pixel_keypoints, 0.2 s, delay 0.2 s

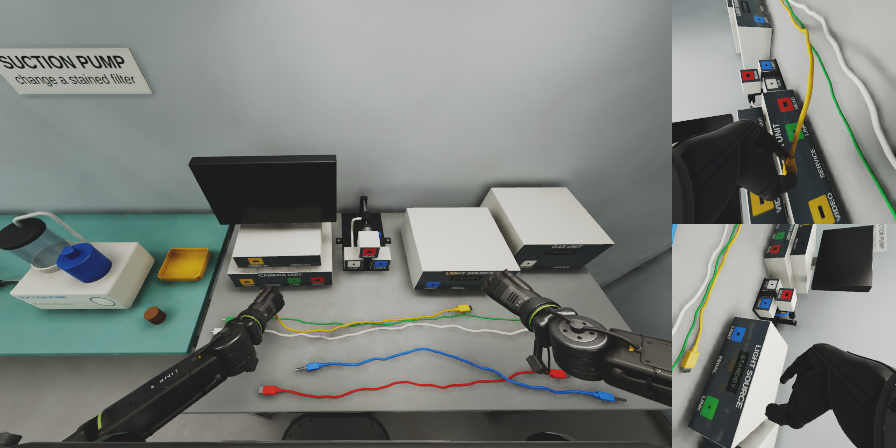R 372 141 582, 49 -3 87, -76 -49 42, 18, tips 13 18 104, 13 61 106, 5 36 63, -8 34 56, -18 33 50. L -184 194 684, -43 -7 90, -83 43 -36, 6, tips 10 -26 104, 15 -51 105, 5 -38 53, -8 -36 47, -18 -35 43. Base. Head 0 50. Camera 1590, 0 -65 -76

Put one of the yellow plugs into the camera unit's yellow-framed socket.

R666615500669597502655585498t500500500i500499499m500500500r500501500l500500500 L406654489410618508416616498t506482493i501517493m500500500r500501500l500500500 B500500500
